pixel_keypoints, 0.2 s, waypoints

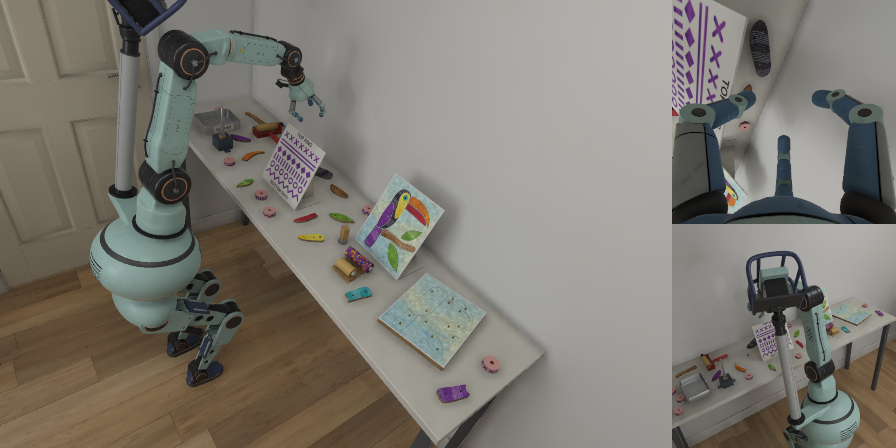R -93 -410 1562, 25 49 84, 81 -58 9, 72, tips 0 -44 146, 38 22 147, -38 22 147. Base. Camera 981, 15 -76 -63

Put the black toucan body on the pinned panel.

R466291522462335527489323515t500501500i500500500m499500500
